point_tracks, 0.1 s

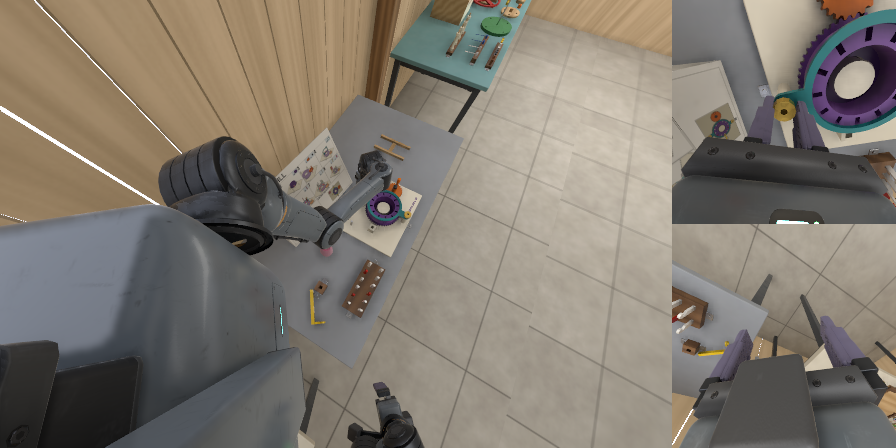R 126 492 595, 0 37 93, 17 91 -37, 94. L 125 -142 989, 0 38 93, 59 75 -31, 28. Base. Head 80 68. Camera 955, 0 -37 -93
0: (393.6, 430.2, 0.483)
1: (377.4, 383.0, 0.615)
2: (388.2, 435.4, 0.574)
10: (366.8, 175.4, 0.877)
11: (366.7, 194.8, 0.981)
12: (359.9, 187.1, 0.996)
base: (0.000, 0.000, 0.000)
head: (1.397, 1.188)

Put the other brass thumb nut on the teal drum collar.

0: (393.7, 430.2, 0.483)
1: (377.5, 383.0, 0.615)
2: (388.3, 435.4, 0.574)
10: (366.7, 175.7, 0.880)
11: (364.7, 192.8, 0.988)
12: (361.8, 189.6, 0.994)
head: (1.396, 1.188)
